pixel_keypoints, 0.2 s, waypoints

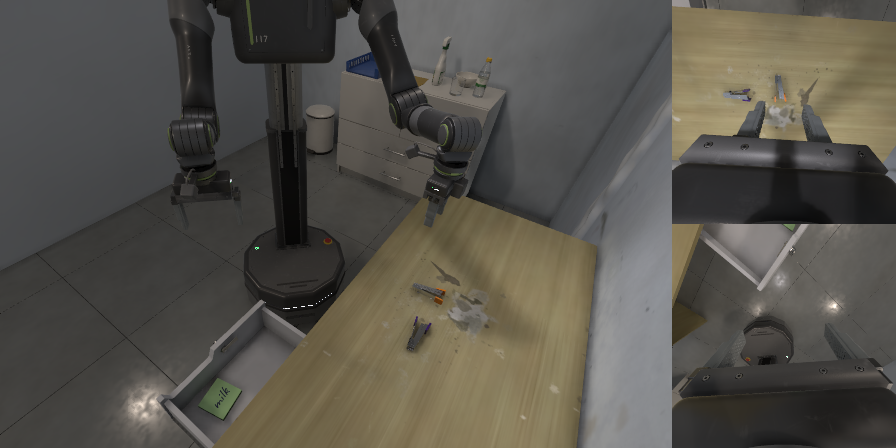R -284 -7 763, -5 75 66, -98 9 -17, 110. L 236 -21 795, -5 75 66, 59 -51 62, 50. Camera 900, 5 -75 -66

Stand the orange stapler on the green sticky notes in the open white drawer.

R366429500 L613428478604482481594504477
